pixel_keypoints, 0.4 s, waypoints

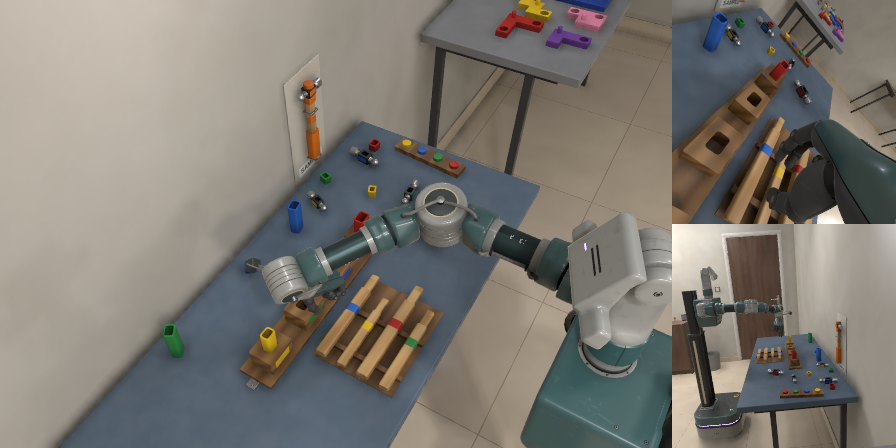R -29 171 1392, 12 71 70, 52 -64 56, 32, tips 15 24 124, 24 70 125, 6 71 125, -10 40 66, -21 39 60. Base. Camera 1304, -4 -67 -74

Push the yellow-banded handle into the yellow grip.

R503553520498617520517606507t500499501i500500500m500499500r500500500l500499500 B500500500
